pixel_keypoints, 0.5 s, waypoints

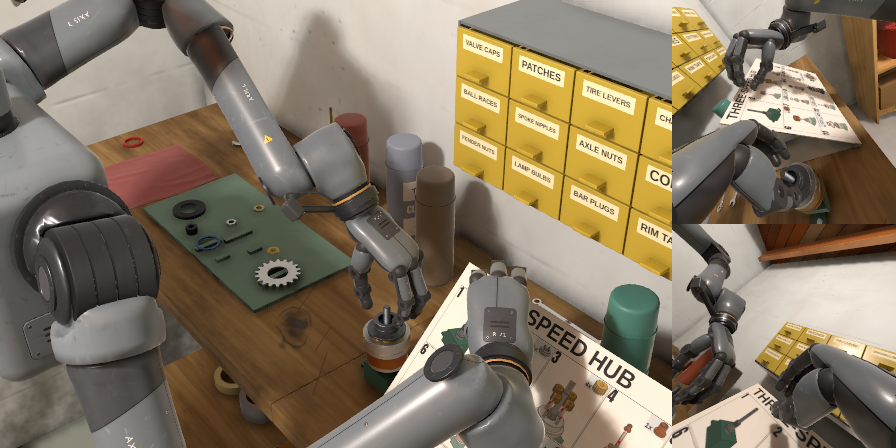R 182 94 1033, 19 2 98, 4 -100 1, 12, tips 17 32 124, 25 61 124, 6 61 124, -14 61 121. L 66 114 1180, 0 86 50, -81 -29 51, 40, tips 17 -19 123, 26 -75 124, 6 -75 124, -13 -40 66. Base. Camera 1780, -5 -84 -54

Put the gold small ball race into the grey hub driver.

R648627500t500499500i500499500m500499500r500500500 L549471480529577480563597481t499500500i500500500m500500500r500500500 B500500500
